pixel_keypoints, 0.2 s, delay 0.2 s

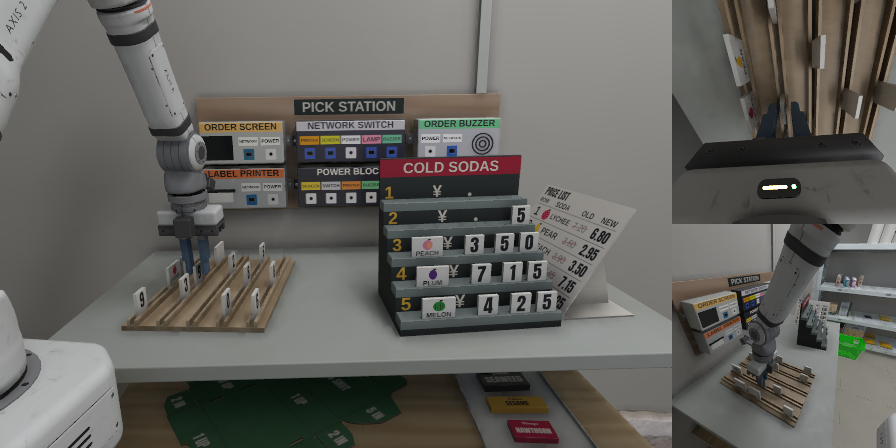R -268 83 870, 2 94 34, 100 0 -7, 19. Camera 337, -1 -97 -24

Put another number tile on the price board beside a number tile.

R354476501357563500367564501
